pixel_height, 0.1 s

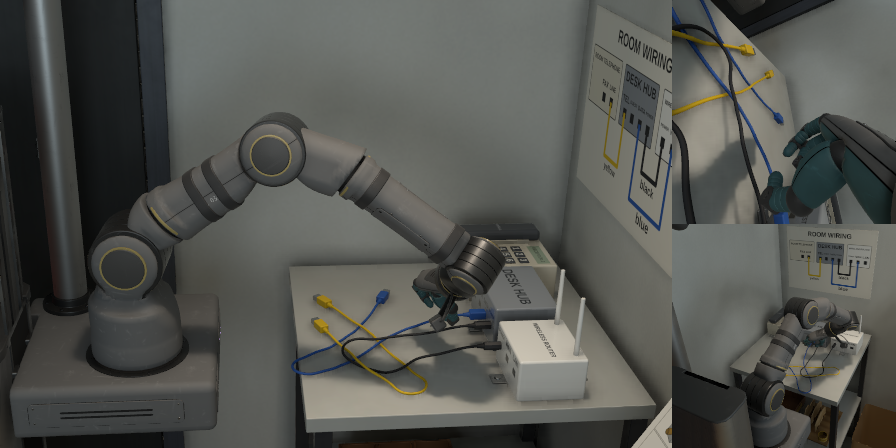R 174 715 1336, 25 89 39, -60 -18 78, 13, tips 15 22 90, 14 57 92, 6 36 62. Base. Camera 767, 1 39 92, 100 -2 0

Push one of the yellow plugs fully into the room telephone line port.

R410309053498466497499t500500500i500500500m500500500 B500500500
